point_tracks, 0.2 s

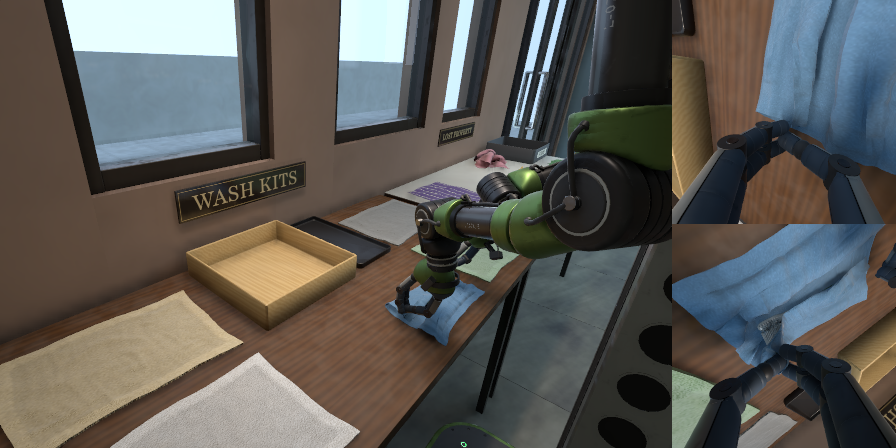R 291 109 969, -56 72 41, -76 -24 -61, 0, tips 0 -6 145, 12 4 146, -12 3 147. L 159 188 837, -40 68 62, 66 68 -31, 0, tips 0 3 141, 12 -3 146, -12 -3 146. Base. Camera 546, 4 -91 -41
0: (480.2, 232.4, 0.919)
1: (449.1, 265.6, 0.975)
2: (444.7, 264.2, 0.963)
3: (0.000, -0.006, 0.145)
4: (0.012, 0.004, 0.146)
5: (-0.012, 0.003, 0.147)
10: (435.9, 275.0, 0.763)
11: (409.0, 309.8, 0.834)
12: (402.6, 303.1, 0.840)
13: (0.000, 0.003, 0.141)
14: (0.012, -0.003, 0.146)
15: (-0.012, -0.003, 0.146)
base: (0.000, 0.000, 0.000)

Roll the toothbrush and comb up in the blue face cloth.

0: (480.2, 231.6, 0.923)
1: (448.7, 265.1, 0.975)
2: (443.8, 262.7, 0.965)
3: (0.000, 0.022, 0.126)
4: (0.012, -0.019, 0.133)
5: (-0.012, -0.021, 0.133)
10: (435.9, 275.0, 0.763)
11: (409.0, 309.8, 0.834)
12: (402.5, 303.1, 0.840)
13: (0.000, 0.006, 0.143)
14: (0.012, -0.004, 0.147)
15: (-0.012, -0.004, 0.147)
